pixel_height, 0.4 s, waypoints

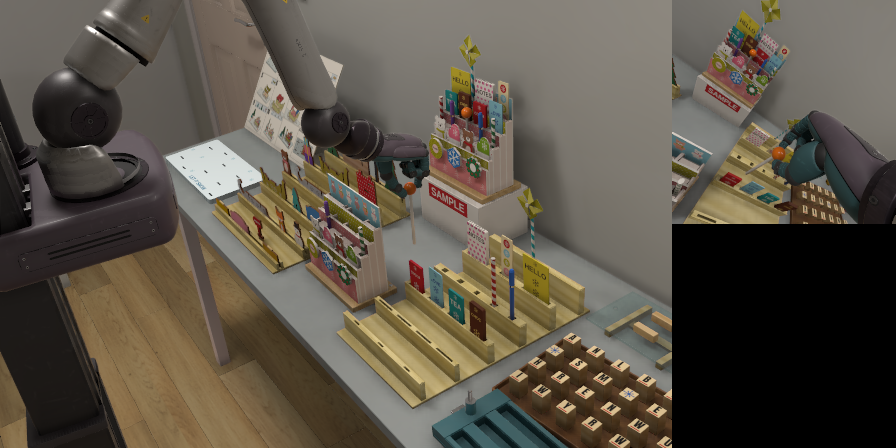R 50 640 1177, 18 98 11, 84 -22 50, 9, tips 15 29 124, 16 63 126, 7 44 67, -10 41 59, -21 41 53. Base. Camera 917, -7 51 86, 99 13 0

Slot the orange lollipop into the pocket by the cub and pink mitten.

R346159300499500502491t500504499i500496499m500500500r500500501l501500500 B500500500
